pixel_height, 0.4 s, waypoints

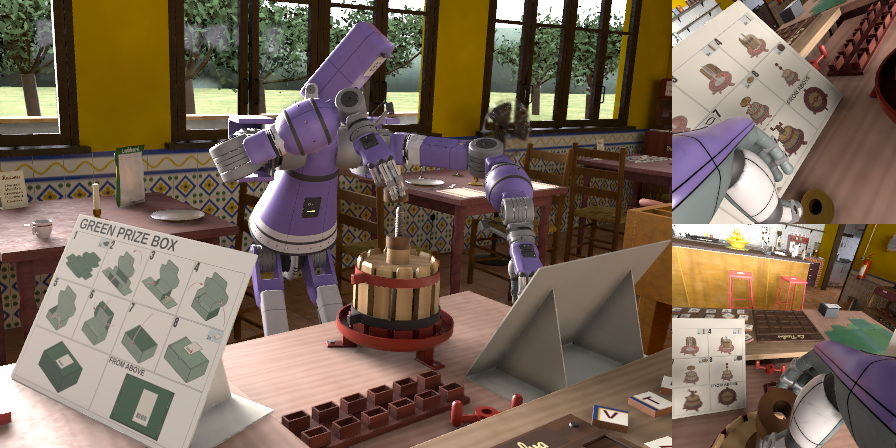R 137 252 1465, 40 91 4, 9 1 -100, 44, tips 15 15 124, 24 75 125, 6 74 126, -10 43 56. L 442 513 1504, 0 100 0, -10 0 100, 30, tips 15 -24 125, 23 -69 125, 6 -69 125, -10 -40 66. Base. Camera 616, 1 22 98, 100 -3 0

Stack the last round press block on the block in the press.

R399191360499499499485t501519497i499490498m500491498r500500500 L518301103500500500501t500500500i499501500m499500499r500500499 B500500500
